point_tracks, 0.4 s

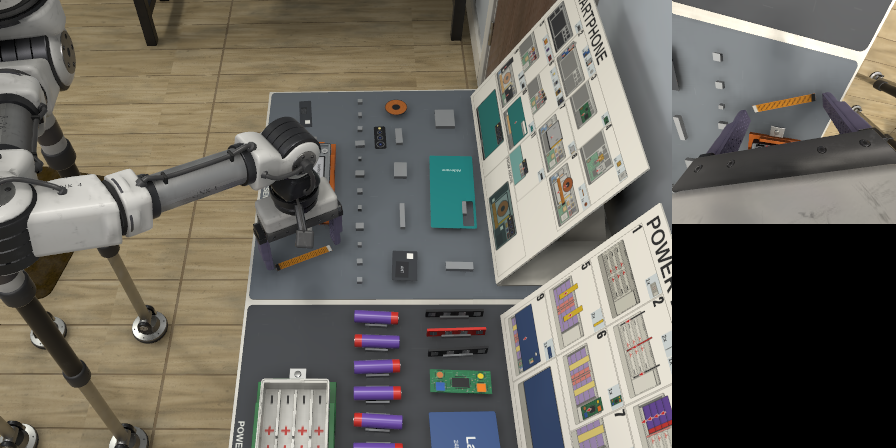R -53 38 1122, 4 61 79, -91 34 -22, 102. Base. Camera 936, -4 -61 -79
0: (294.7, 197.7, 1.027)
1: (336.7, 233.5, 1.136)
2: (264.5, 261.1, 1.108)
base: (0.000, 0.000, 0.000)

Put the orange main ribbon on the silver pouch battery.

0: (296.2, 203.7, 1.038)
1: (337.7, 238.8, 1.146)
2: (266.0, 265.8, 1.119)
